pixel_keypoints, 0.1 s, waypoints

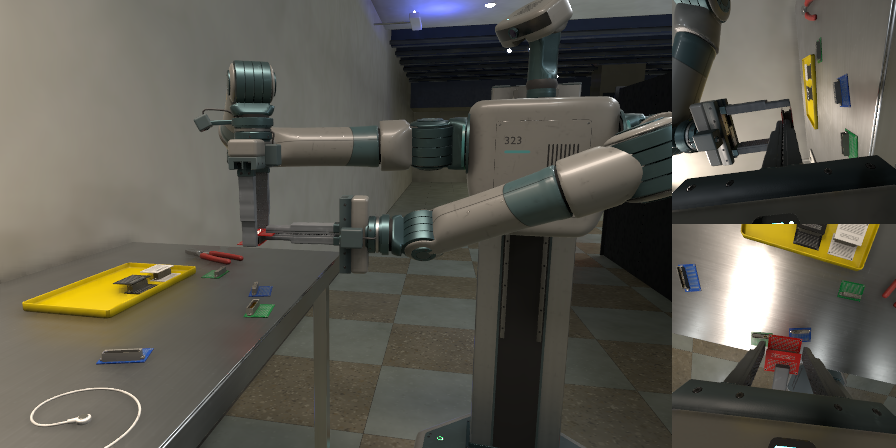R -140 20 822, 1 99 17, 12 -17 98, 68. L -109 15 818, -99 -2 12, 0 99 17, 0. Camera 274, 0 -99 -17

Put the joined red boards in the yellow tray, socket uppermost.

R421411498416521499430506499 L505512501438516500437504502
